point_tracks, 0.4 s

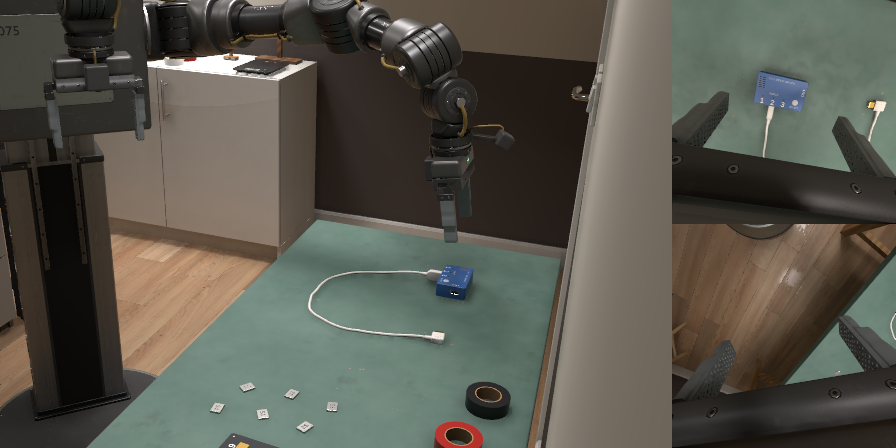R -359 -134 1140, -3 92 39, 91 -14 40, 109. L 205 -4 1261, 14 94 33, -34 35 -87, 110. Camera 1426, 3 -92 -39
0: (90.4, 54.6, 1.093)
1: (53.4, 138.6, 1.114)
2: (141.4, 130.4, 1.166)
10: (451.3, 151.6, 1.221)
11: (449.2, 235.1, 1.204)
12: (464.7, 207.7, 1.317)

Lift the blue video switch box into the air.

0: (99.7, 65.3, 1.092)
1: (94.5, 145.1, 1.144)
2: (138.0, 138.5, 1.157)
10: (449.0, 184.9, 1.245)
11: (447.3, 267.2, 1.228)
12: (462.1, 237.4, 1.341)
